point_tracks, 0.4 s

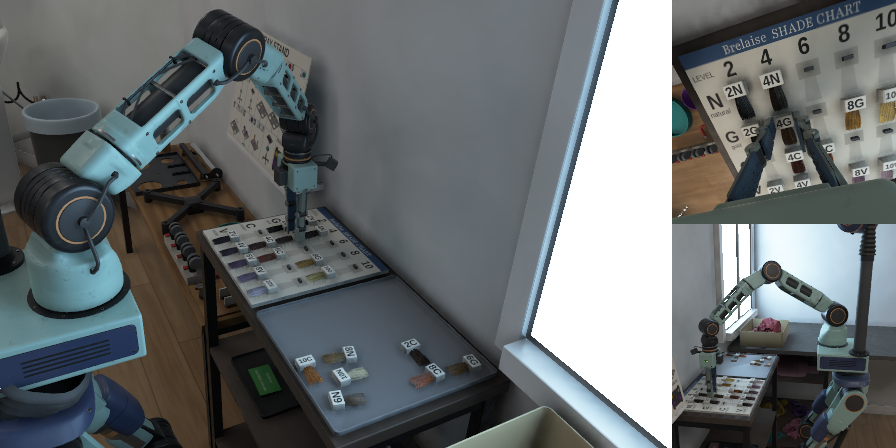R -96 12 1462, -5 88 48, 46 45 -77, 31. Base. Camera 760, 5 -87 -48
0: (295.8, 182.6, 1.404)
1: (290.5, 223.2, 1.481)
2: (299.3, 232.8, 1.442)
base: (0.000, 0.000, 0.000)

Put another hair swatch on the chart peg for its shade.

0: (295.8, 183.1, 1.405)
1: (289.6, 222.7, 1.486)
2: (300.4, 234.3, 1.439)
